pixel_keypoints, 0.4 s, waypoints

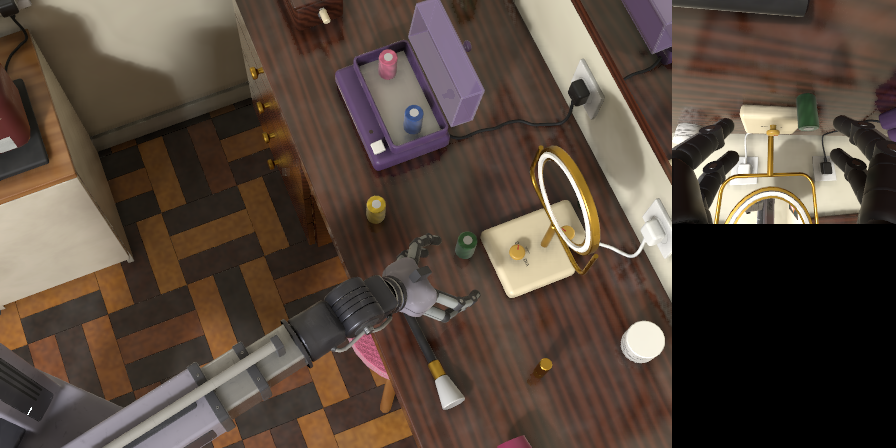R 187 84 1727, 65 -17 74, -54 -79 29, 95, tips 18 -56 147, 18 56 147, -18 56 147, -18 -56 147. Camera 2505, -2 -34 -94

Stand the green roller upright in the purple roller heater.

R581544510643560509600479510t500499499i500500500m500500500r500500500
